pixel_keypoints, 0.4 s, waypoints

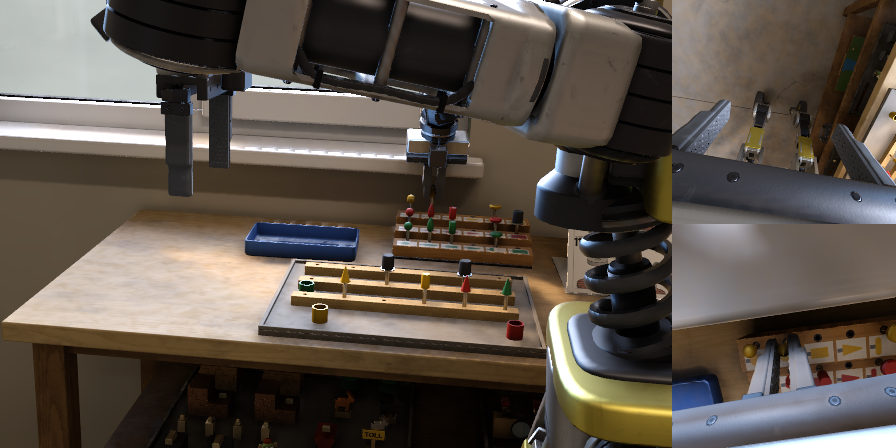R 184 -63 1670, -2 83 55, 100 4 -2, 11. L -128 -53 832, -4 96 28, 16 -27 95, 110. Base. Camera 502, 4 -96 -28

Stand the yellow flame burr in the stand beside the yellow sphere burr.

R600375502589457502602458502 L365224500 B500500500
